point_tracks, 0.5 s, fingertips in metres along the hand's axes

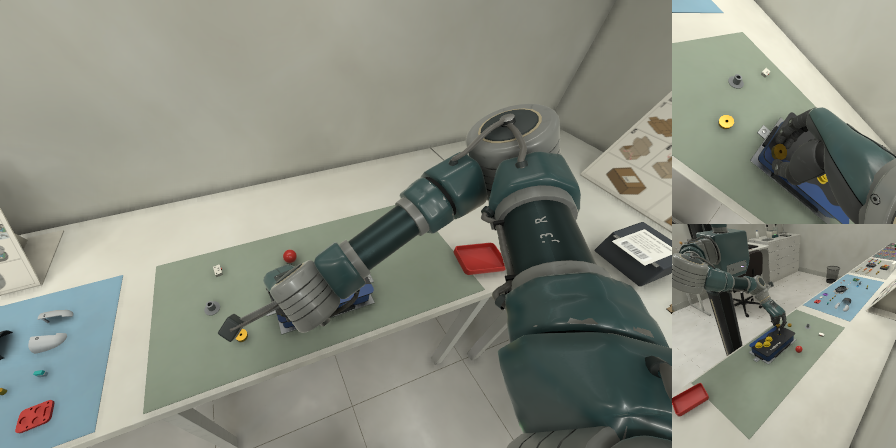R -103 170 580, 1 70 72, -49 -63 61, 23, tips 13 28 124, 24 65 126, 7 66 126, -10 43 56, -22 42 51. Base. Head -20 46. Camera 601, 0 -70 -72
0: (274.5, 273.3, 0.494)
1: (288.0, 316.0, 0.567)
2: (280.0, 299.0, 0.593)
3 thumb: (0.013, 0.028, 0.124)
4 index: (0.024, 0.065, 0.126)
5 middle: (0.007, 0.066, 0.126)
6 ring: (-0.010, 0.043, 0.056)
7 little: (-0.022, 0.042, 0.051)
base: (0.000, 0.000, 0.000)
head: (-0.351, 0.799)

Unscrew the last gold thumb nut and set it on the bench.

0: (273.7, 273.6, 0.495)
1: (274.5, 316.5, 0.568)
2: (292.3, 299.1, 0.594)
3 thumb: (0.014, 0.025, 0.124)
4 index: (0.024, 0.069, 0.126)
5 middle: (0.007, 0.069, 0.126)
6 ring: (-0.010, 0.040, 0.062)
7 little: (-0.022, 0.039, 0.056)
